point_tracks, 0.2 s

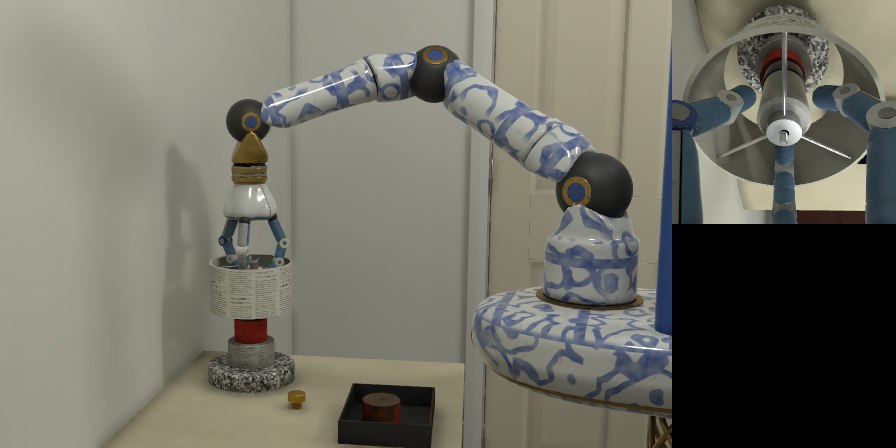R -145 78 1464, 0 99 15, 79 9 -60, 51, tips 0 -34 147, 29 17 147, -29 17 147. Base. Camera 489, 0 -99 -15
0: (248.8, 198.7, 1.446)
1: (234.9, 266.0, 1.486)
2: (265.5, 271.1, 1.443)
3: (0.000, -0.034, 0.147)
4: (0.029, 0.017, 0.147)
5: (-0.029, 0.017, 0.147)
base: (0.000, 0.000, 0.000)

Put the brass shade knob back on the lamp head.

0: (248.7, 195.0, 1.445)
1: (234.8, 262.5, 1.485)
2: (265.3, 267.5, 1.442)
3: (0.000, -0.033, 0.147)
4: (0.029, 0.017, 0.146)
